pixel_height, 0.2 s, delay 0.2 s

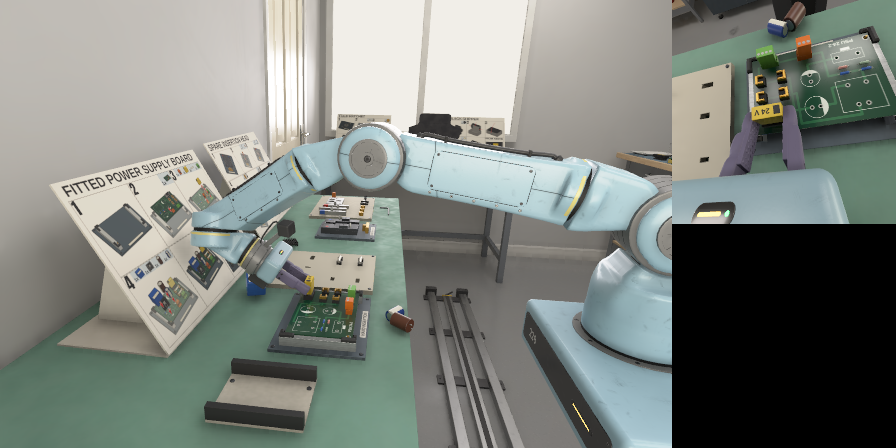R -55 338 700, 84 53 -11, -13 1 -99, 27. Camera 383, 1 29 96, 100 -2 0

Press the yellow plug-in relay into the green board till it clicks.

R303292031499500501473
